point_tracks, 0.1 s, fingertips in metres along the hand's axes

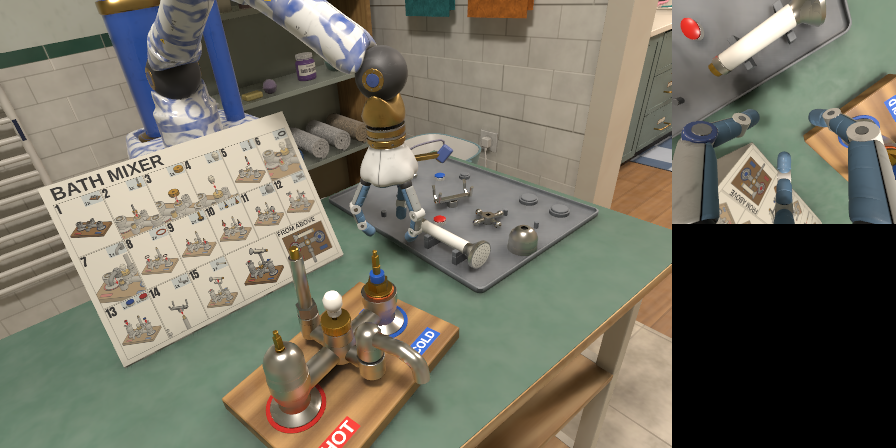R 98 0 737, 14 85 52, -43 52 -74, 64, tips 0 -40 146, 35 20 147, -34 20 147. Base. Camera 498, -13 -84 -52
0: (387.1, 158.5, 0.675)
1: (400.2, 211.0, 0.768)
2: (384.1, 236.6, 0.706)
3 thumb: (0.000, -0.040, 0.146)
4 index: (0.035, 0.020, 0.147)
5 middle: (-0.034, 0.020, 0.147)
base: (0.000, 0.000, 0.000)

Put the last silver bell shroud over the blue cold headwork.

0: (386.9, 158.3, 0.675)
1: (399.9, 210.8, 0.768)
2: (383.8, 236.4, 0.706)
base: (0.000, 0.045, 0.000)
